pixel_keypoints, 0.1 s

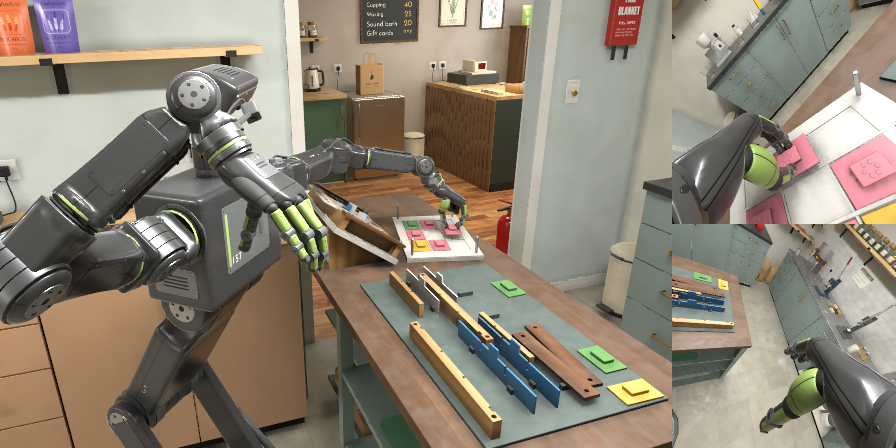R -73 36 715, 3 93 37, 91 13 -39, 96, tips 15 -12 123, 21 106 124, 4 106 125, -13 107 122, -28 104 102. L 381 2 1726, 2 93 36, -100 3 -1, 21, tips 15 -27 124, 24 -64 125, 6 -64 125, -10 -43 56, -22 -42 51. Base. Camera 687, -3 -93 -36

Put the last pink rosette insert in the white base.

R439410499409529499484547499 L617449501610502501619501501t501488497i499507498m500506498r500500500l500500500 B500500500
